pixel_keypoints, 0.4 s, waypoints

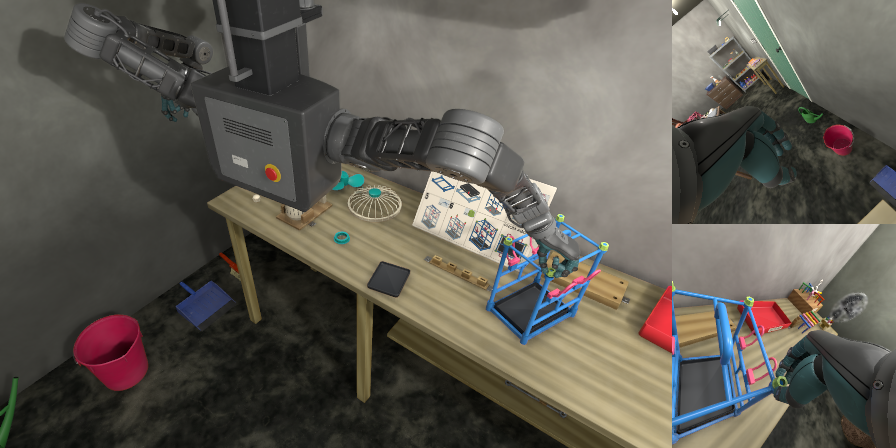R 531 112 1078, 3 77 64, 96 16 -24, 12, tips 15 33 124, 23 60 125, 6 60 125, -10 40 62. L -525 -364 1466, 2 78 63, 77 -41 48, 26, tips 15 -26 124, 24 -68 126, 6 -67 125, -10 -40 66. Base. Camera 1078, -3 -78 -63

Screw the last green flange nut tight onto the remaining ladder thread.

R729510501711562504717570497t501508498i499497499m500495498r500501496 L334285500351333502336341498t500501500i500499500m500499500r500500500 B500500500
